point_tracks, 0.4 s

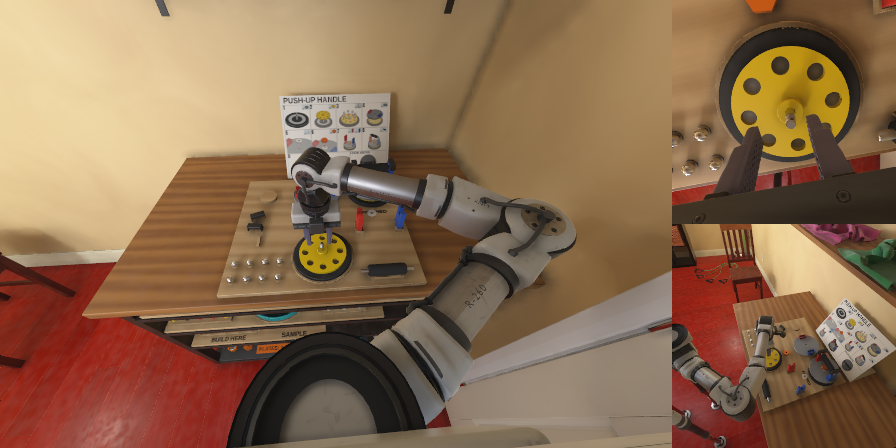R -46 42 602, 0 66 75, 100 -5 5, 42. Base. Head -4 49. Camera 575, 0 -66 -75
0: (314.9, 206.5, 0.512)
1: (306.4, 239.2, 0.601)
2: (329.5, 237.9, 0.603)
base: (0.000, 0.000, 0.000)
head: (-0.071, 0.848)

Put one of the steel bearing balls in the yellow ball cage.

0: (279.9, 214.9, 0.513)
1: (278.9, 246.6, 0.601)
2: (297.7, 244.7, 0.605)
